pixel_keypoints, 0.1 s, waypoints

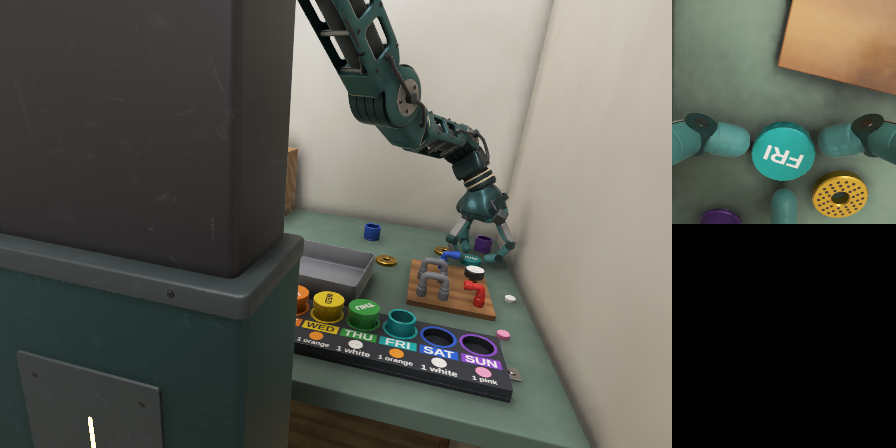R 288 73 840, -10 95 31, -87 -23 44, 50, tips 0 -33 138, 29 17 138, -29 17 138. Base. Camera 317, 9 -95 -31

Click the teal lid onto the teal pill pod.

R643479505646564508617553502t500505499i495497499m504498499 B500500500
